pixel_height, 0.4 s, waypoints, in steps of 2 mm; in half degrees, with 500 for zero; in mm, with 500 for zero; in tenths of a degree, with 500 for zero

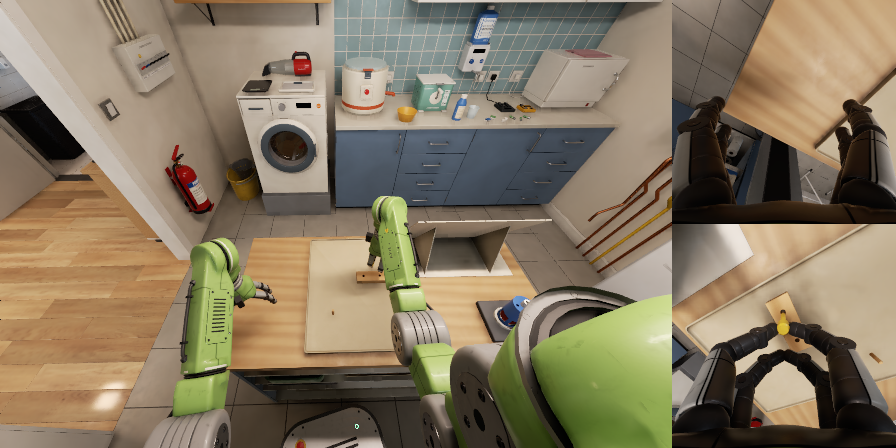R 144 696 462, 0 100 1, -40 1 -92, 8, tips 18 -12 146, 18 12 145, -18 5 146, -18 -5 146. L -257 670 288, 0 100 0, 83 0 55, 126, tips 18 74 147, 18 -74 147, -18 -74 147, -18 74 147. Base. Camera 1649, 0 73 68, 100 0 0

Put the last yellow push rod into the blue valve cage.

R392260512499500500492t500515493i500478489m500477487r500523487 L246308490 B500500500
